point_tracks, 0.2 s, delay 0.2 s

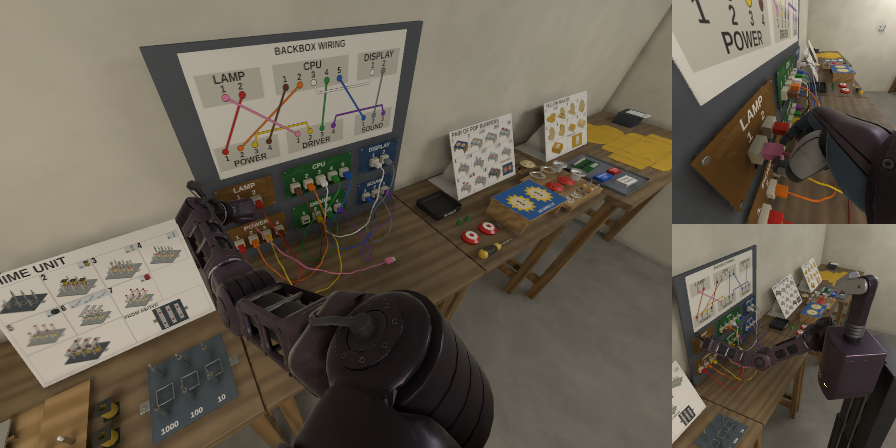R -269 -41 787, -28 10 95, 91 -28 30, 11, tips 11 26 103, 12 60 106, 6 38 53, -8 36 47, -18 35 43. Base. Head -65 43. Camera 1629, 0 -73 -68
0: (239.9, 201.5, 0.672)
1: (236.7, 210.4, 0.782)
2: (247.5, 207.6, 0.791)
3: (0.011, 0.026, 0.103)
4: (0.012, 0.060, 0.106)
5: (0.006, 0.038, 0.053)
6: (-0.008, 0.036, 0.047)
7: (-0.018, 0.035, 0.043)
base: (0.000, 0.000, 0.000)
head: (-1.131, 0.752)

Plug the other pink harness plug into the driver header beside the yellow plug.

0: (242.4, 205.2, 0.642)
1: (237.7, 214.2, 0.751)
2: (251.0, 210.7, 0.762)
3: (0.012, 0.019, 0.104)
4: (0.012, 0.061, 0.105)
5: (0.006, 0.036, 0.062)
6: (-0.008, 0.034, 0.053)
7: (-0.018, 0.033, 0.048)
